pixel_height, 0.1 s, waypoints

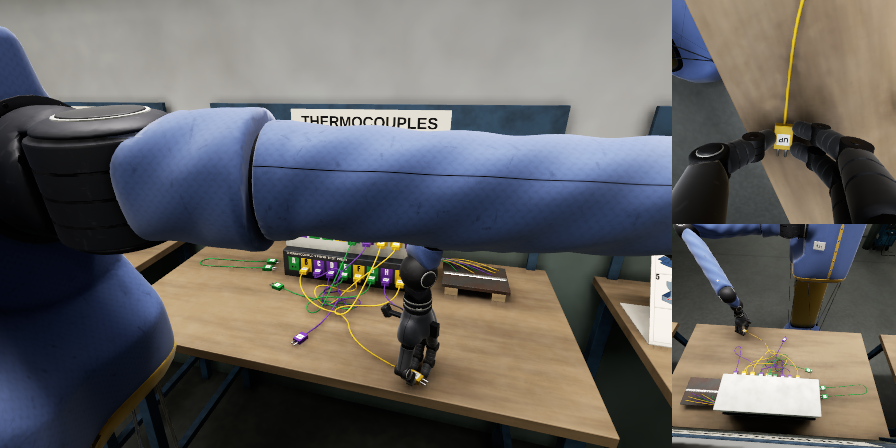R 172 646 666, 4 100 0, 64 -2 77, 18, tips 0 -22 175, 15 20 177, -15 19 177. Base. Camera 667, -1 38 92, 100 2 0

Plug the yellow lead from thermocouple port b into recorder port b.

R415354062501489499486t500528487i500478491m500477490 B500500500
